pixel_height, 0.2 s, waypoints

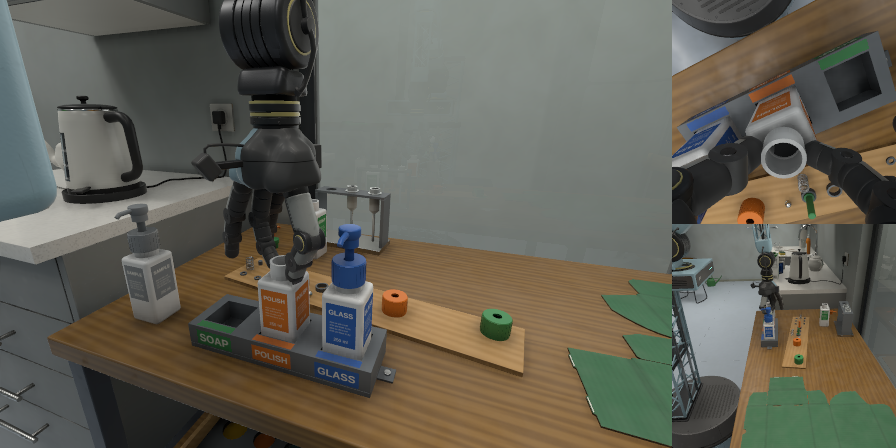R -72 193 414, 0 100 0, -66 0 75, 29, tips 0 -28 174, 30 95 176, 0 25 176, -30 95 176. Base. Camera 339, 0 32 95, 100 0 0

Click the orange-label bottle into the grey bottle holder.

R282260145501500501485t500517494i500500500m500472490r500500500 B500500500
